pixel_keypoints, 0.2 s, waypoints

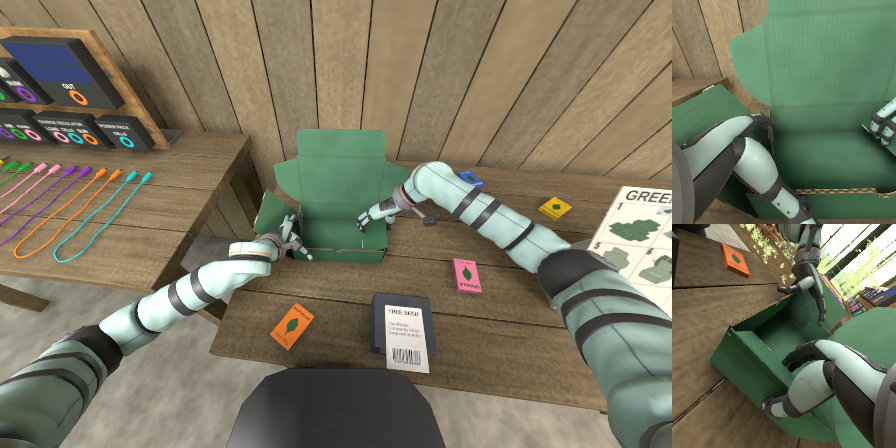R 113 16 631, 0 60 80, -100 -3 3, 50, tips 13 14 105, 17 76 104, 4 77 104. L -75 37 605, 62 28 73, 32 76 -56, 81, tips 13 32 89, 19 -109 91, 4 -112 90. Base. Head 0 44. Camera 559, 0 -61 -79

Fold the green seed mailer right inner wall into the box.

R548469525550512521531511519t500501500i500490501m500493501 L436502514476543507468500510t500500500i476489481m512528507 B500500500 E499499
